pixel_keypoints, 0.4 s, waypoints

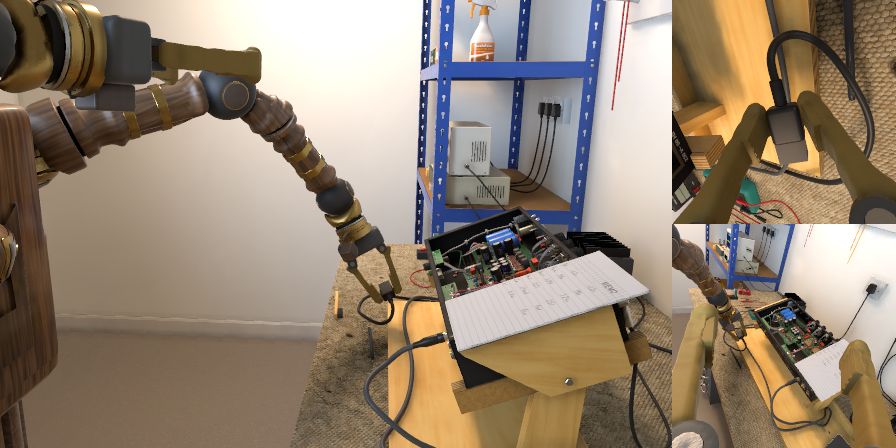R -123 -148 522, 59 -12 80, 81 13 -57, 100. L 98 130 1083, 48 87 8, -88 47 8, 24. Camera 478, 0 -97 -24

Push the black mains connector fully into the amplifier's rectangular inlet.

R249241500329267500415262500 L524518494548600499557596495
